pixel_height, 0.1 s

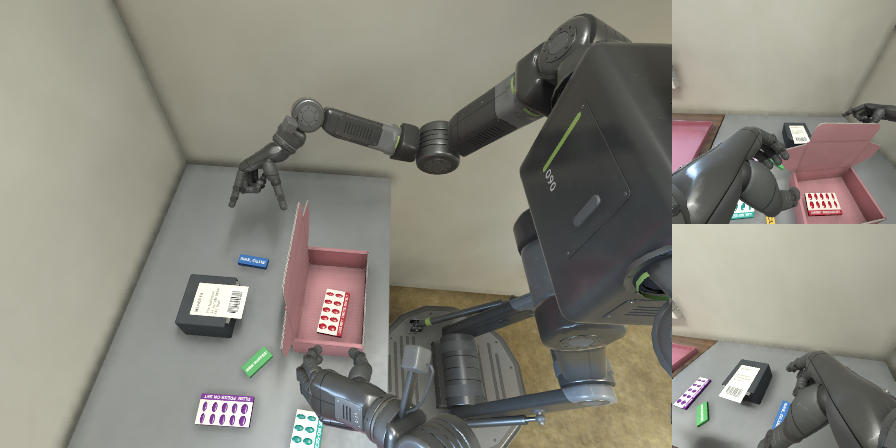R -174 677 526, -4 73 -68, -100 2 8, 70, tips 15 -12 123, 15 104 124, 6 44 74, -10 40 66, -21 39 59. L 0 611 177, -3 71 71, 100 1 4, 40, tips 15 -19 125, 21 -74 125, 4 -74 125, -12 -75 122, -28 -77 109. Base. Camera 880, 0 82 57, 100 0 0

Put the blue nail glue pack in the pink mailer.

R257215143498506501501t500500500i500502499m500500500r500500499l500500500 L334354270t500500500i500500501m500500500r500500500l500500500
